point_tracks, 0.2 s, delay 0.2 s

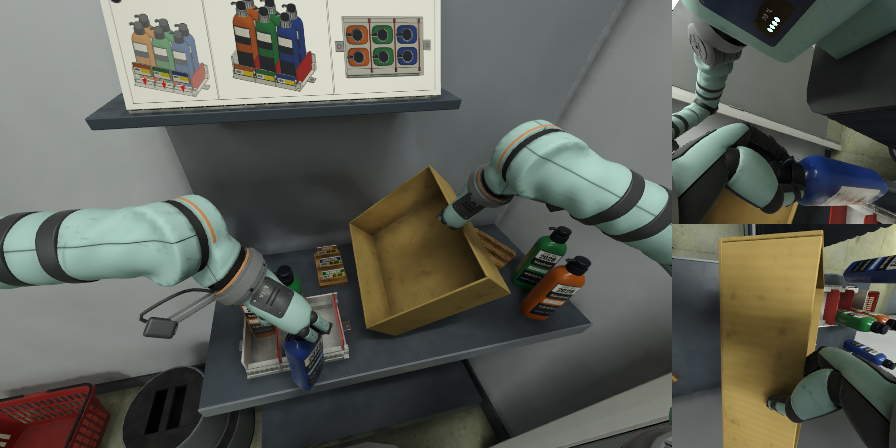R 234 -28 505, 29 -15 94, -67 68 31, 0, tips 15 34 104, 18 46 106, 3 44 105. L -51 148 363, 10 57 82, -93 -24 28, 23, tips 11 -21 104, 16 -57 105, 3 -57 105. Base. Head -11 38. Camera 1437, 1 -74 -67
0: (466.4, 216.3, 0.392)
1: (459.0, 205.0, 0.502)
2: (450.7, 212.1, 0.508)
3: (0.015, 0.034, 0.104)
4: (0.018, 0.046, 0.106)
5: (0.003, 0.044, 0.105)
10: (274.0, 300.3, 0.265)
11: (285.3, 322.9, 0.369)
12: (312.5, 333.7, 0.357)
13: (0.011, -0.021, 0.104)
14: (0.016, -0.057, 0.105)
15: (0.003, -0.057, 0.105)
base: (0.000, 0.000, 0.000)
head: (-0.196, 0.660)

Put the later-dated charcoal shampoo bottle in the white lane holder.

0: (456.3, 211.8, 0.418)
1: (447.1, 204.4, 0.532)
2: (439.0, 210.8, 0.537)
3: (0.016, 0.054, 0.095)
4: (0.016, 0.027, 0.096)
5: (0.004, 0.037, 0.101)
10: (273.7, 300.5, 0.263)
11: (290.0, 324.9, 0.365)
12: (307.5, 331.9, 0.358)
13: (0.015, -0.059, 0.085)
14: (0.016, -0.029, 0.093)
15: (0.004, -0.043, 0.098)
